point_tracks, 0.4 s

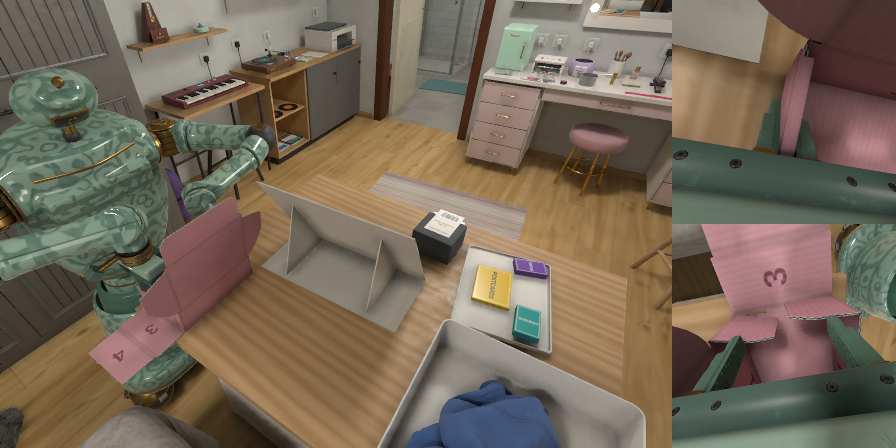R -422 163 834, 1 77 63, -86 -32 41, 90. L -276 110 1003, 39 84 37, -55 54 -64, 9. Base. Camera 727, -2 -78 -62
0: (137.3, 255.8, 0.758)
1: (171.5, 301.8, 0.811)
2: (141.1, 283.0, 0.856)
10: (215.6, 226.2, 0.958)
11: (233.8, 264.8, 0.993)
12: (241.3, 258.5, 1.012)
base: (0.000, 0.000, 0.000)

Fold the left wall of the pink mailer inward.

0: (134.9, 254.4, 0.747)
1: (169.4, 301.0, 0.802)
2: (138.6, 281.7, 0.846)
10: (216.3, 229.2, 0.965)
11: (232.7, 269.1, 0.994)
12: (244.1, 259.6, 1.022)
